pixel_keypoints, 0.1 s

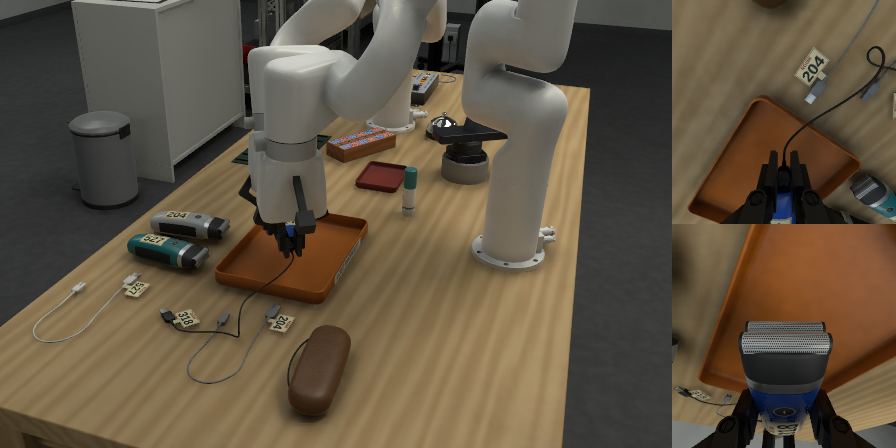R -87 -8 1179, 7 99 15, 97 -11 23, 46. L -69 24 1093, -3 87 50, -96 11 -25, 12. Camera 632, 2 -88 -47

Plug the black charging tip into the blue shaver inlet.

R443385498432494499465489497 L453415506448520508461517505
